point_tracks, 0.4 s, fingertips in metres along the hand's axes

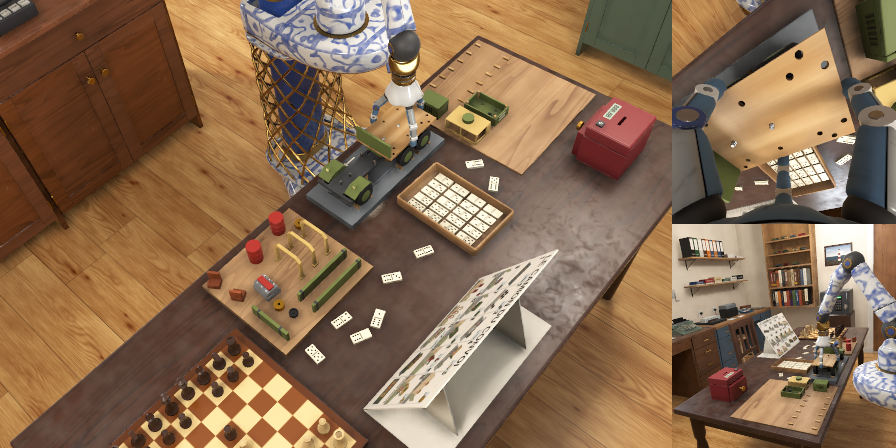R 175 -266 1801, 6 60 80, 98 12 -17, 134, tips 0 -77 147, 66 36 148, -63 35 147. Base. Camera 1398, -6 -59 -80
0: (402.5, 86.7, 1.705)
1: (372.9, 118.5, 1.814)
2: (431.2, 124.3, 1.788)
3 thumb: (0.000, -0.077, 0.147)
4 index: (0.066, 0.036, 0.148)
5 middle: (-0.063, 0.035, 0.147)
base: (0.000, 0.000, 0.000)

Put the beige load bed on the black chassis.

0: (402.5, 88.8, 1.712)
1: (375.7, 120.7, 1.819)
2: (428.1, 126.0, 1.795)
3 thumb: (-0.002, -0.067, 0.149)
4 index: (0.061, 0.033, 0.149)
5 middle: (-0.053, 0.025, 0.149)
